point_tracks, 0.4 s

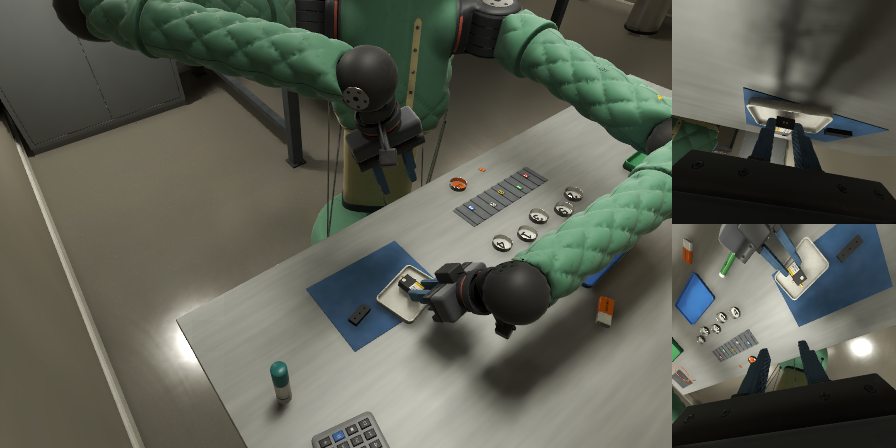R 106 -76 764, 31 59 74, -90 43 4, 40. L 156 120 802, -46 12 88, -75 47 -46, 24. Camera 1496, -1 -70 -72
0: (380.3, 126.5, 0.675)
1: (412.5, 171.4, 0.763)
2: (380.9, 186.4, 0.766)
10: (469.0, 290.6, 0.696)
11: (412.7, 296.0, 0.792)
12: (428.8, 282.9, 0.812)

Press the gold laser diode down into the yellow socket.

0: (380.4, 125.8, 0.675)
1: (412.5, 170.8, 0.763)
2: (381.0, 185.9, 0.765)
10: (467.4, 293.4, 0.701)
11: (415.9, 295.5, 0.802)
12: (423.1, 289.4, 0.811)
